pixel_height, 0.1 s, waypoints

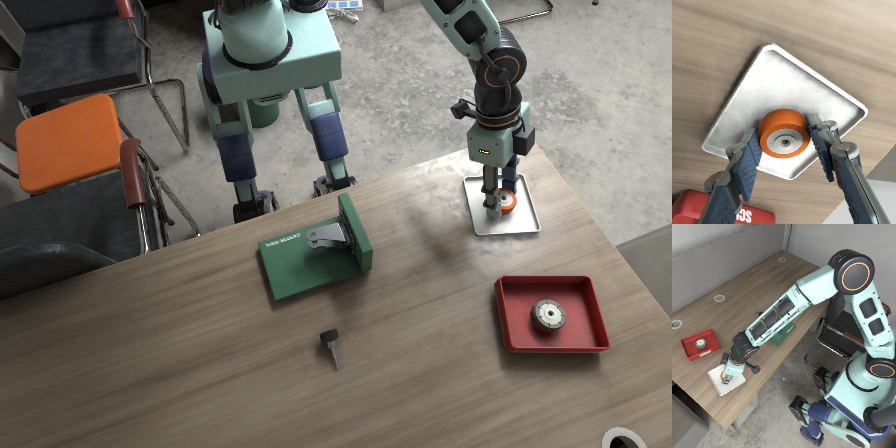R 279 662 404, 28 94 -21, 61 0 79, 48. Base. Camera 693, -4 88 47, 100 5 0

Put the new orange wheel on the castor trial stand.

R505187059500501500489 B500500500
